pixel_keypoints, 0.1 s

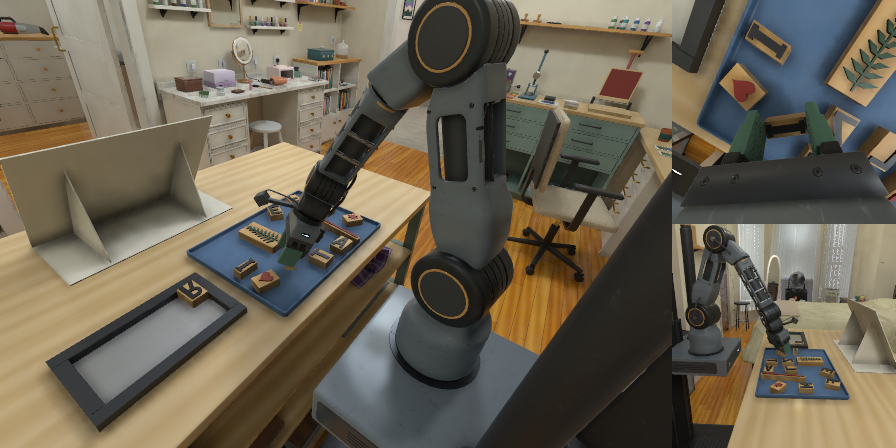R -109 62 716, -48 76 43, -14 -55 82, 49. Base. Camera 1351, 8 -83 -55

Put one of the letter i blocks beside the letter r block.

R472466472447542480445517468 B500500500
